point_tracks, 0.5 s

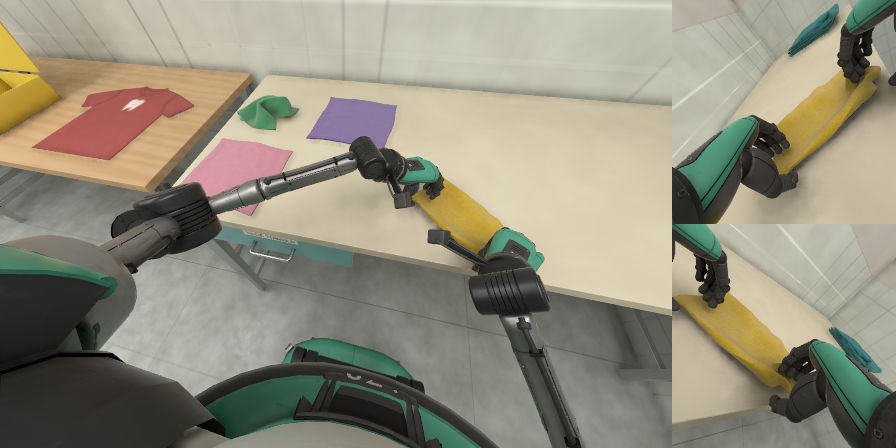R 311 69 466, 23 36 90, 68 -72 12, 36, tips 15 21 124, 21 72 125, 4 72 125, -12 72 121, -27 75 109. L 214 -64 559, 30 46 84, -91 41 9, 35, tips 15 -22 124, 21 -72 125, 4 -72 125, -12 -72 122, -28 -74 109. Base. Head 14 49. Camera 1266, -4 -55 -83
0: (512.9, 238.8, 0.357)
1: (476.5, 266.0, 0.462)
2: (492.5, 246.2, 0.469)
3: (0.015, 0.021, 0.124)
4: (0.021, 0.072, 0.125)
5: (0.004, 0.072, 0.125)
6: (-0.012, 0.072, 0.121)
7: (-0.027, 0.075, 0.109)
10: (422.2, 164.7, 0.459)
11: (410.4, 201.9, 0.562)
12: (431.3, 192.5, 0.557)
13: (0.015, -0.022, 0.124)
14: (0.021, -0.072, 0.125)
15: (0.004, -0.072, 0.125)
16: (-0.012, -0.072, 0.122)
17: (-0.028, -0.074, 0.109)
base: (0.000, 0.000, 0.000)
head: (0.248, 0.849)

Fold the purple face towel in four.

0: (543.1, 202.8, 0.326)
1: (491.5, 248.6, 0.421)
2: (504.9, 228.7, 0.438)
5: (0.004, 0.073, 0.125)
7: (-0.028, 0.074, 0.109)
10: (434.7, 140.3, 0.415)
11: (412.5, 187.4, 0.515)
12: (433.7, 178.3, 0.519)
